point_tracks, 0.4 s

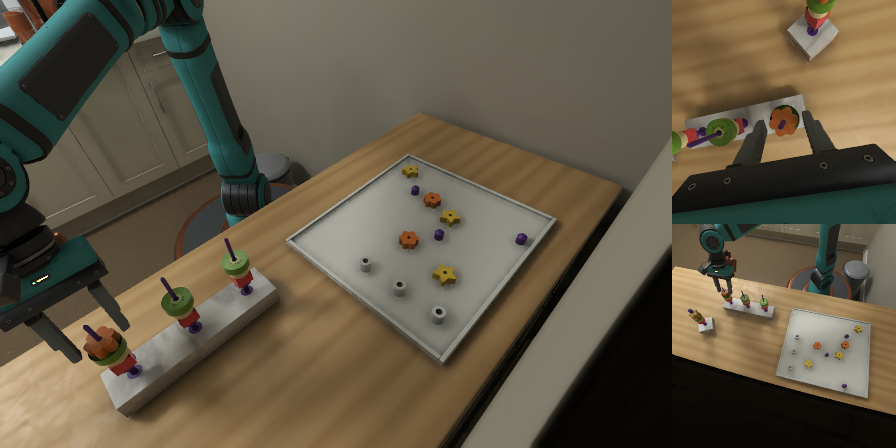R -310 146 456, 30 83 47, -72 52 -47, 50. Camera 540, -6 -72 -70
0: (31.3, 263.1, 0.400)
1: (123.0, 317.6, 0.472)
2: (67.3, 353.6, 0.440)

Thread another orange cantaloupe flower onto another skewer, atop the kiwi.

0: (18.4, 247.2, 0.385)
1: (115.1, 306.1, 0.457)
2: (56.7, 342.5, 0.425)
